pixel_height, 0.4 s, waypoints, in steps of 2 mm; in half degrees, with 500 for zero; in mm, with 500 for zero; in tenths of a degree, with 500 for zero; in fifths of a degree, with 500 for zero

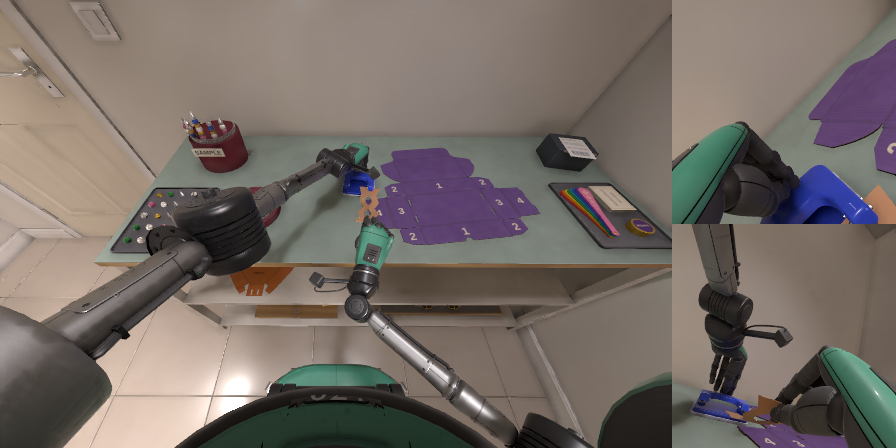R 80 459 364, 7 41 91, 31 -88 37, 0, tips 14 41 126, 16 53 126, 7 45 63, -10 43 56, -22 42 51. L 87 479 604, 21 91 36, -41 41 -81, 0, tips 12 -49 121, 22 -47 124, 3 -53 128, -12 -47 122, -27 -49 109. Base. Head 0 46. Camera 1303, 0 79 61, 100 0 0

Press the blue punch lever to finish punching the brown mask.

R365220421500499500500t503523491i504478491m500500500r500500500l501500500 L362158431499500501500t504506503i499497501m501503498r500496500l500496500 B500500500 E502495
